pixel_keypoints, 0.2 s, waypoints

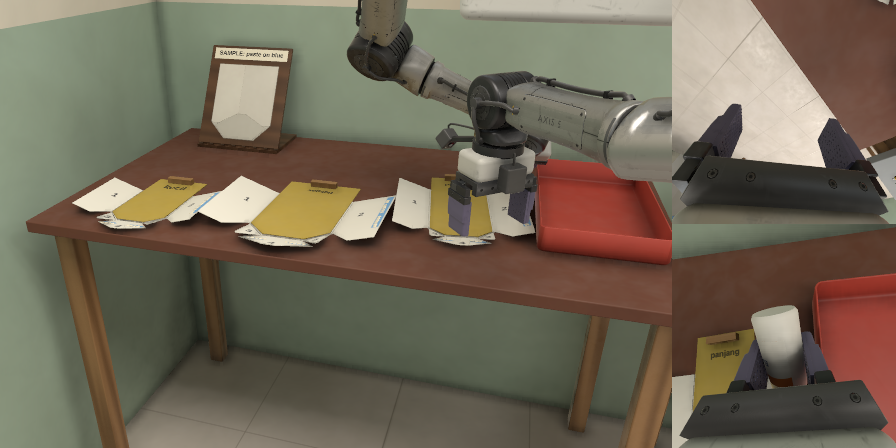R 392 -136 1302, 12 26 96, 99 7 -15, 41. L 224 -9 883, 0 90 44, 92 -17 35, 94. Base. Camera 516, 0 -90 -43

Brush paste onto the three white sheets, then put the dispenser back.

R686353550664385545690386546 L661371500 B500500500
